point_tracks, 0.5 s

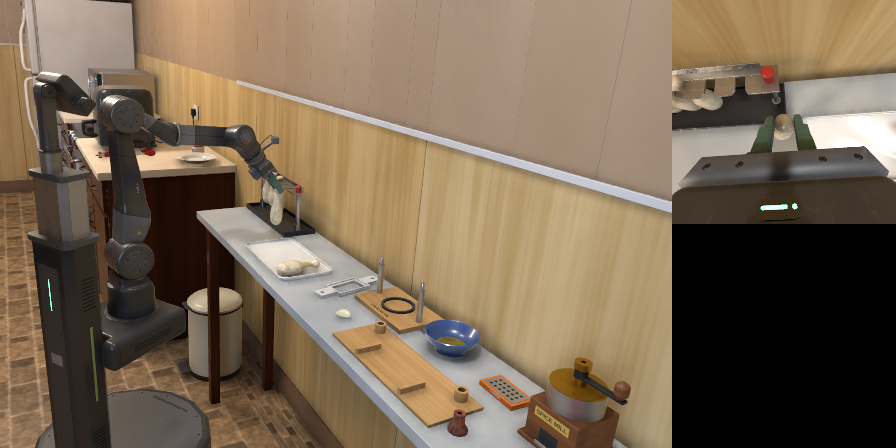R -197 -121 1974, 48 70 53, 48 30 -82, 27. Base. Camera 691, 6 -95 -31
0: (257.4, 160.5, 1.910)
1: (274.1, 185.5, 1.994)
2: (279.7, 188.9, 1.955)
base: (0.000, 0.000, 0.000)

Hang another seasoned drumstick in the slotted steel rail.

0: (252.3, 153.6, 2.014)
1: (268.6, 177.5, 2.097)
2: (273.7, 180.5, 2.059)
